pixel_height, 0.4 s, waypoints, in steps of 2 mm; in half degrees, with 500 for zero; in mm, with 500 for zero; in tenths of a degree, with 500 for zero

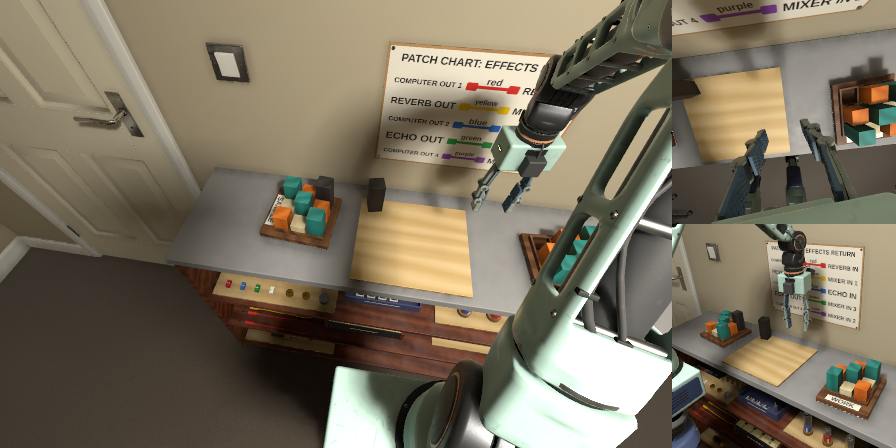R 348 541 454, 0 100 -1, 100 0 -3, 58. Base. Camera 1569, 0 81 59, 100 0 0

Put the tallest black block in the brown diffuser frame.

R426179510500494501500 B500500500
